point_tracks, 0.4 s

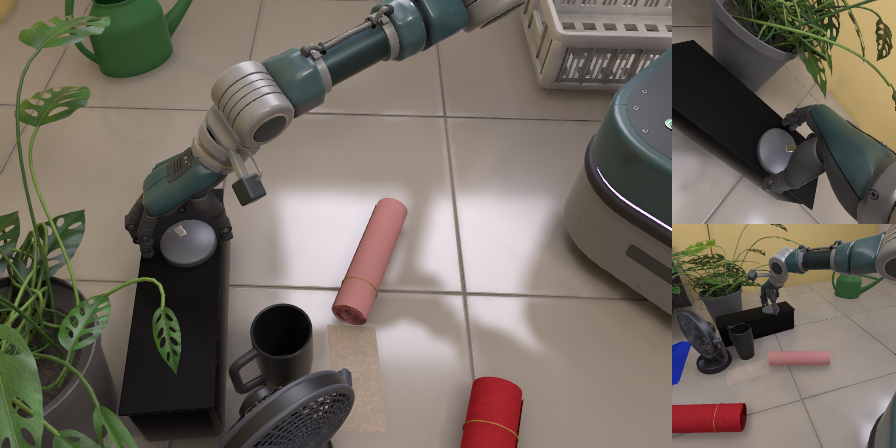R -195 19 790, -2 63 78, -98 15 -15, 86, tips 15 -4 124, 24 98 126, 6 97 125, -10 40 66, -22 39 60. Camera 743, 0 -62 -78
0: (168.1, 173.9, 0.696)
1: (226.3, 231.3, 0.798)
2: (144.0, 244.0, 0.781)
3: (0.015, -0.004, 0.124)
4: (0.024, 0.098, 0.126)
5: (0.006, 0.097, 0.125)
6: (-0.010, 0.040, 0.066)
7: (-0.022, 0.039, 0.060)

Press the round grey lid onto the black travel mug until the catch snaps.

0: (168.9, 176.1, 0.699)
1: (225.9, 233.2, 0.800)
2: (146.7, 245.6, 0.785)
3: (0.015, -0.001, 0.124)
4: (0.024, 0.096, 0.126)
5: (0.007, 0.094, 0.126)
6: (-0.010, 0.041, 0.066)
7: (-0.021, 0.039, 0.060)
